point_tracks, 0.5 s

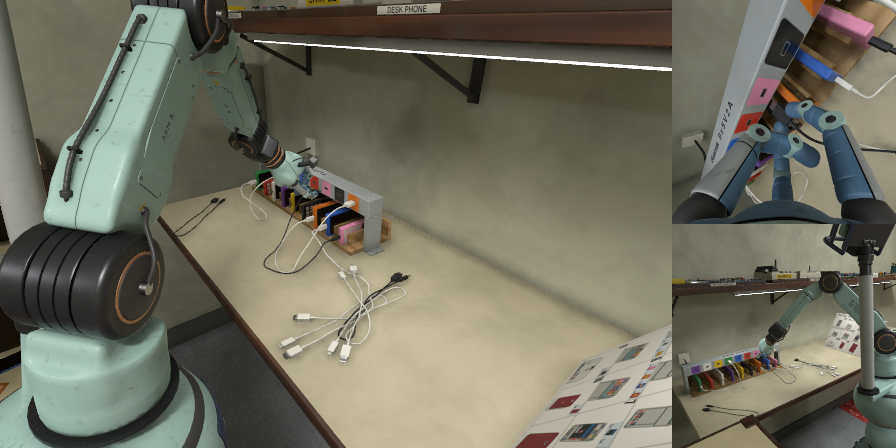R -69 -92 1044, 52 44 73, -59 80 -7, 22, tips 0 29 103, 14 3 147, -14 3 147. Base. Camera 536, 1 -89 -46
0: (283.2, 165.4, 0.957)
1: (314.7, 183.4, 1.046)
2: (305.6, 195.6, 1.043)
3: (0.000, 0.029, 0.103)
4: (0.014, 0.003, 0.147)
5: (-0.014, 0.003, 0.147)
base: (0.000, 0.000, 0.000)

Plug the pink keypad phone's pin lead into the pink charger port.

0: (285.3, 166.2, 0.963)
1: (315.4, 186.0, 1.051)
2: (309.6, 193.8, 1.050)
3: (0.000, 0.030, 0.103)
4: (-0.001, 0.001, 0.141)
5: (0.001, 0.002, 0.141)
